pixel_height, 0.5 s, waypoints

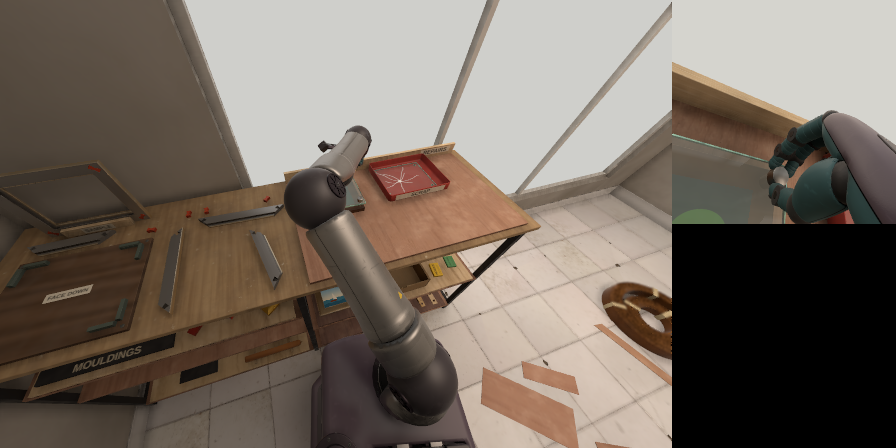R 50 543 701, 0 100 0, 2 0 100, 10, tips 13 34 123, 25 59 125, 6 60 125, -9 40 58, -21 40 53. Base. Camera 610, 0 77 64, 100 0 0

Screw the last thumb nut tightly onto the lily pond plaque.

R348173066500500500507t501496500i500505500m500504500r500501499l500501499 B500500500
